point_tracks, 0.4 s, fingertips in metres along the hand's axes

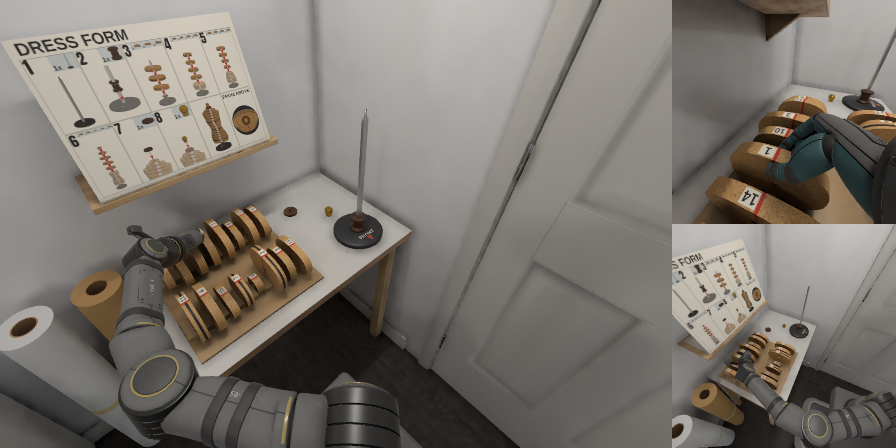R -400 53 862, -44 23 86, 74 -45 50, 9, tips 13 23 105, 13 53 106, 5 36 63. Base. Camera 717, 0 -74 -67
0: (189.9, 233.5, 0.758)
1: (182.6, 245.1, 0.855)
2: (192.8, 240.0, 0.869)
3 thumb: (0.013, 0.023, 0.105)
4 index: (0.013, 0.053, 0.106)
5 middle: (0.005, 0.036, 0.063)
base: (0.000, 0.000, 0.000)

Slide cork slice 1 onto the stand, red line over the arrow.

0: (189.0, 230.7, 0.751)
1: (183.0, 241.8, 0.850)
2: (190.2, 238.3, 0.860)
3 thumb: (0.014, 0.039, 0.100)
4 index: (0.015, 0.040, 0.101)
5 middle: (0.005, 0.037, 0.058)
